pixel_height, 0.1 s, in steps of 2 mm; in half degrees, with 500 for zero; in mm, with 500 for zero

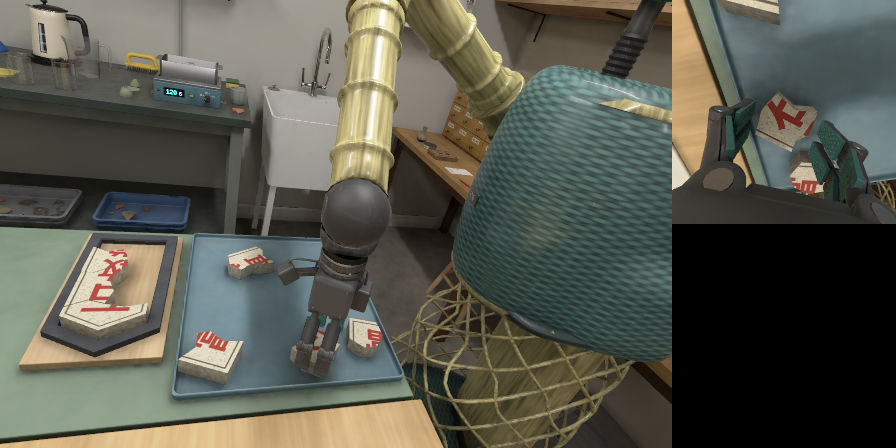R 69 442 409, 0 100 0, 24 0 97, 80. Camera 1306, 10 49 87, 98 -21 0

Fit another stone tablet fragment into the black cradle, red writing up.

R319342430500501500500
